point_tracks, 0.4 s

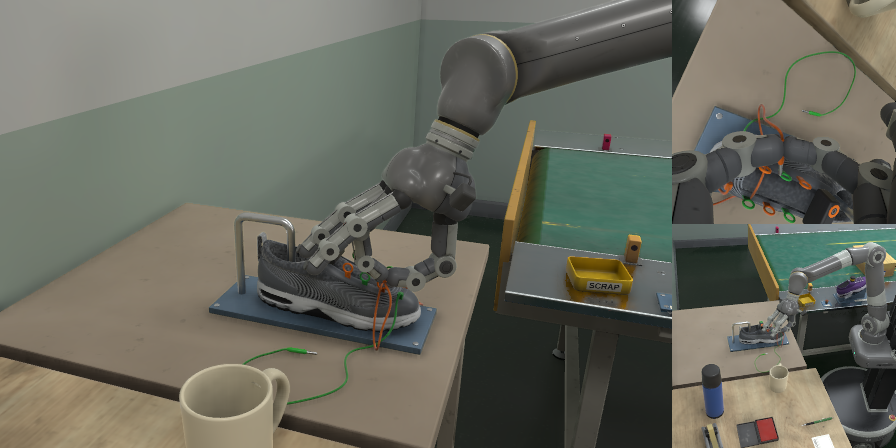R 59 69 764, -42 89 15, -89 -38 -26, 0, tips 0 -12 158, 30 96 176, 0 8 160, -30 98 175. Camera 452, 1 -93 -37
0: (425.2, 192.0, 0.745)
1: (389.3, 281.7, 0.766)
2: (375.4, 276.0, 0.761)
3: (0.000, -0.012, 0.158)
4: (0.030, 0.096, 0.176)
5: (0.000, 0.008, 0.160)
6: (-0.030, 0.098, 0.175)

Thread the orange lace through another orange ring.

0: (437.6, 187.6, 0.771)
1: (389.3, 270.0, 0.777)
2: (376.3, 261.0, 0.778)
3: (0.000, 0.007, 0.145)
5: (0.000, -0.020, 0.138)
6: (-0.030, 0.096, 0.176)
